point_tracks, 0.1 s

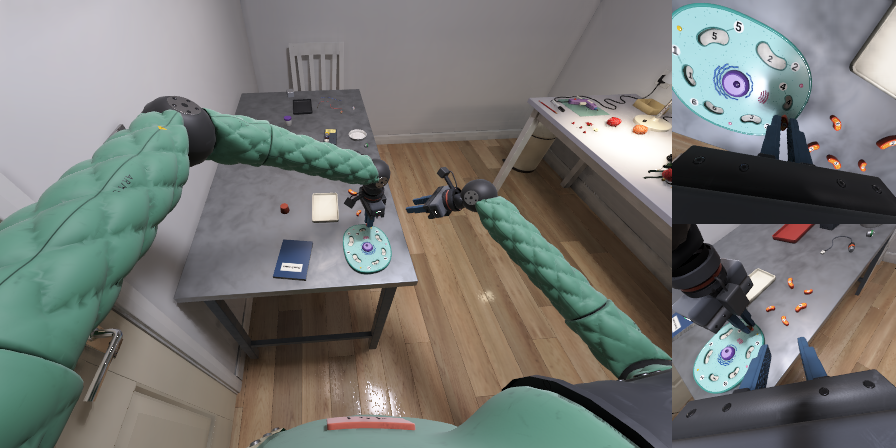R 254 -59 899, -61 7 79, 61 -59 52, 38. L 114 -8 954, 1 66 75, -29 -72 63, 11. Camera 769, 0 -66 -75
0: (447.0, 199.7, 0.804)
1: (408.6, 209.9, 0.884)
2: (416.9, 200.0, 0.915)
10: (371.1, 195.4, 0.864)
11: (366.3, 217.6, 0.964)
12: (369.5, 224.0, 0.945)

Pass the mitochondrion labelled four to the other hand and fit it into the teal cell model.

0: (446.9, 199.6, 0.804)
1: (408.6, 209.9, 0.884)
2: (416.8, 199.9, 0.915)
10: (369.1, 196.4, 0.865)
11: (364.6, 218.7, 0.964)
12: (367.6, 224.8, 0.946)
